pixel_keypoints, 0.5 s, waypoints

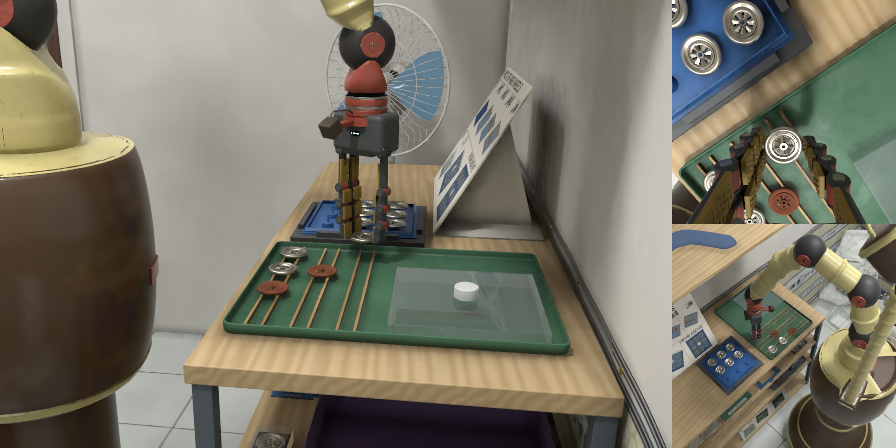R 45 4 1086, 0 96 29, 77 19 -61, 42. Camera 388, 0 -95 -30

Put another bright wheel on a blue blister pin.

R502356583492457579513465581
